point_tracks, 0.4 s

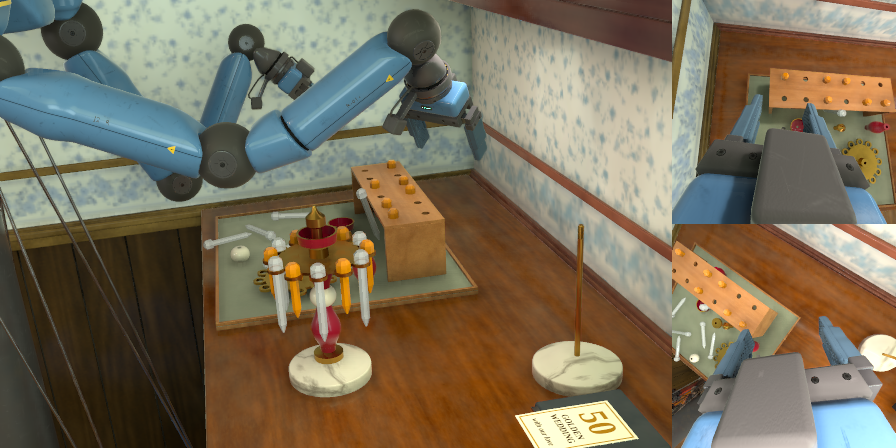R 183 -130 1269, 33 59 74, 80 23 -55, 94. L -12 -245 1690, 78 59 24, 2 35 -94, 59. Base. Camera 637, -8 -93 -36
0: (430.9, 88.9, 1.181)
1: (418.4, 136.1, 1.300)
2: (481.2, 148.6, 1.238)
10: (284.8, 72.9, 1.661)
11: (329.4, 112.5, 1.652)
12: (329.0, 104.4, 1.727)
base: (0.000, 0.000, 0.000)

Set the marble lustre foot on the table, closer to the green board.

0: (431.3, 89.4, 1.179)
1: (418.6, 136.4, 1.299)
2: (481.6, 149.1, 1.237)
10: (284.9, 72.9, 1.660)
11: (329.6, 112.6, 1.651)
12: (329.1, 104.4, 1.725)
base: (0.024, -0.104, -0.053)
